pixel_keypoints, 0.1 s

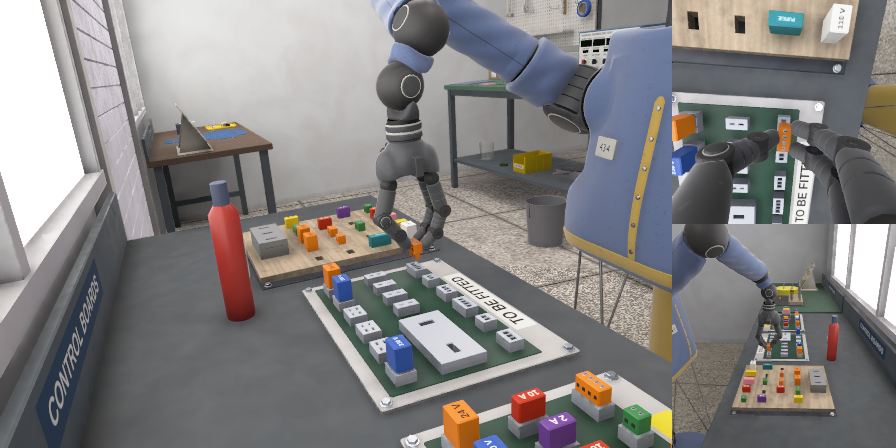R 137 25 922, 13 94 32, 94 -22 26, 11, tips 0 -16 175, 15 17 177, -15 16 177. Base. Camera 1330, -11 -95 -30

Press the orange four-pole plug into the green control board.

R570431504572530504581527501t500525487i500479491m500480491 B500500500
